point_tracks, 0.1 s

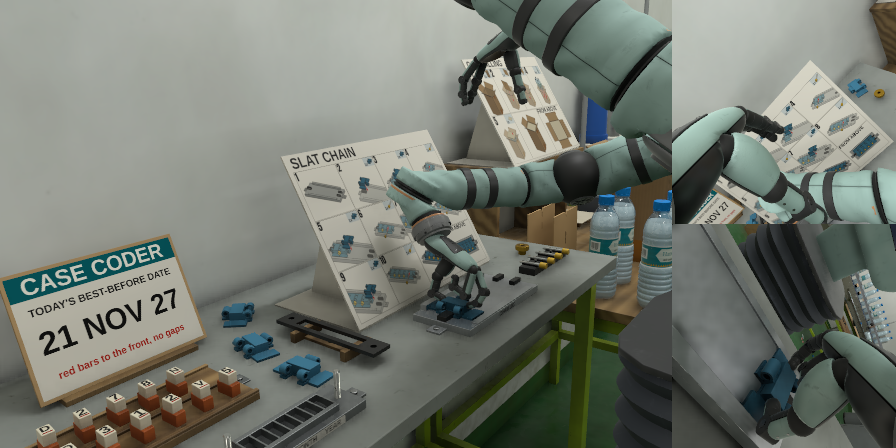R 190 133 950, -12 99 5, 74 12 -66, 24, tips 14 15 91, 13 64 91, 5 38 53. L 266 -211 1002, 5 97 25, 74 13 -65, 81, tips 13 10 103, 18 -89 104, 3 -90 105. Base. Camera 395, -5 -97 -25
0: (463.7, 231.7, 0.944)
1: (442.3, 303.5, 0.965)
2: (466.3, 309.4, 0.936)
3: (0.014, 0.015, 0.091)
4: (0.013, 0.064, 0.091)
5: (0.005, 0.038, 0.053)
10: (494.7, 22.5, 0.973)
11: (521.7, 97.4, 0.969)
12: (466.6, 97.7, 1.035)
13: (0.013, 0.010, 0.103)
14: (0.018, -0.089, 0.104)
15: (0.003, -0.090, 0.105)
base: (0.000, 0.000, 0.000)

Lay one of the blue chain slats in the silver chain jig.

0: (461.6, 233.3, 0.941)
1: (444.1, 306.2, 0.957)
2: (459.8, 310.1, 0.939)
3: (0.014, 0.023, 0.089)
4: (0.014, 0.055, 0.089)
10: (494.4, 22.7, 0.973)
11: (521.3, 97.6, 0.970)
12: (466.3, 97.9, 1.036)
